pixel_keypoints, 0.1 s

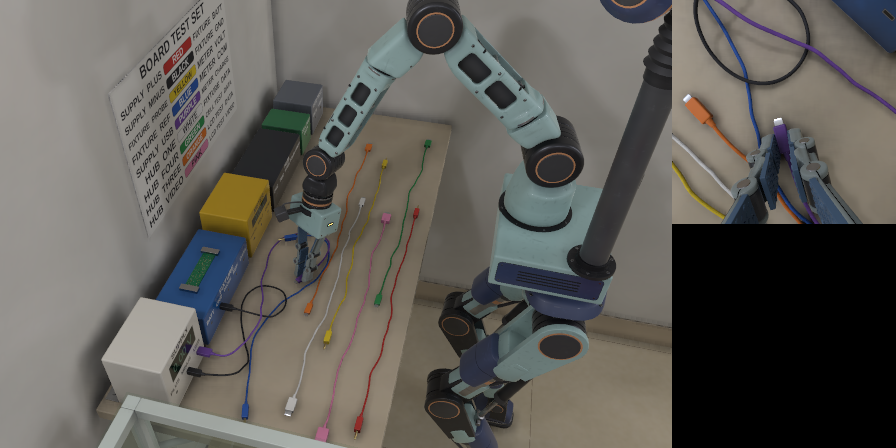R -71 103 1429, -17 83 54, -70 -48 52, 12. Base. Camera 1074, 0 -73 -68

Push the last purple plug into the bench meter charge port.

R475495494470566496465558492 B500500500
